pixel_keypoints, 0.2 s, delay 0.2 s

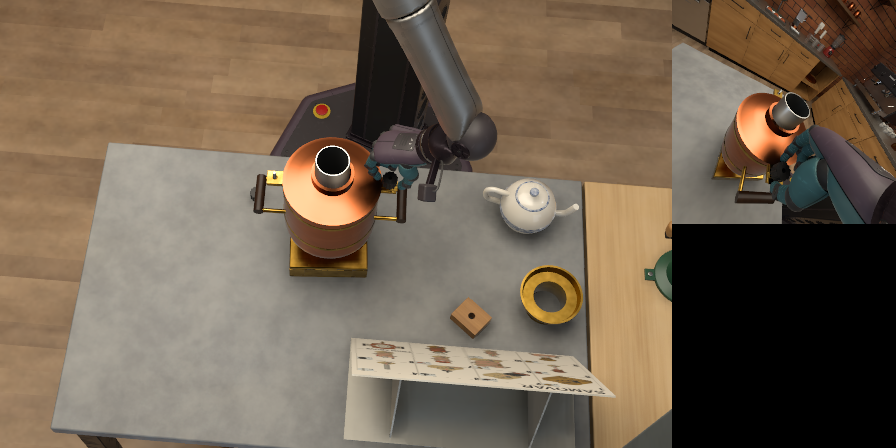R 92 -77 1712, -3 43 90, -91 -39 16, 17, tips 14 24 124, 15 69 125, 6 43 69, -10 41 60, -21 39 55. Base. Camera 2571, 3 -43 -90

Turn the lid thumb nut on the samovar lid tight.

R558380500562423504542441495t500500500i500500500m500500503r500500505l501500503 B500500500
